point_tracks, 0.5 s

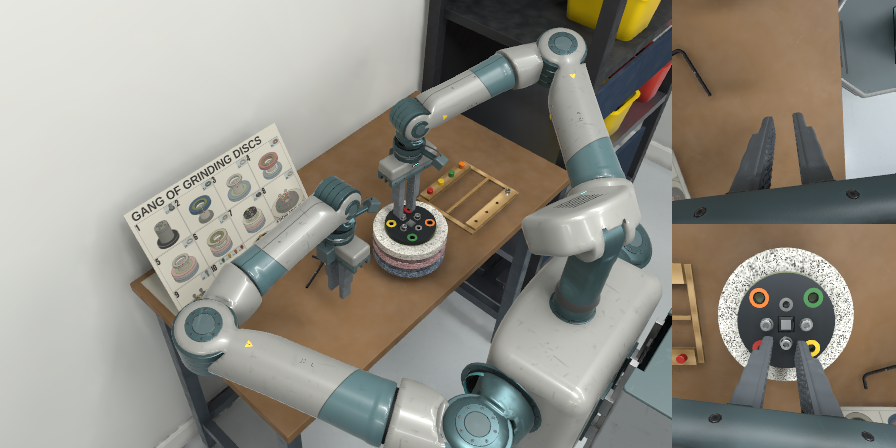R 159 -37 1574, 2 68 73, -80 46 -40, 27. L 7 132 1418, 2 68 73, 72 50 -49, 22. Base. Camera 1275, -2 -68 -73
0: (406.2, 168.6, 1.486)
1: (411.0, 202.4, 1.584)
2: (395.8, 211.4, 1.565)
10: (337.3, 248.9, 1.330)
11: (345.6, 291.8, 1.407)
12: (331.2, 280.9, 1.428)
base: (0.000, 0.000, 0.000)

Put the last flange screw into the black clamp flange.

0: (446.0, 134.0, 1.481)
1: (443.3, 167.6, 1.584)
2: (438.4, 180.7, 1.555)
10: (337.6, 248.8, 1.329)
11: (345.8, 291.8, 1.407)
12: (331.5, 280.9, 1.427)
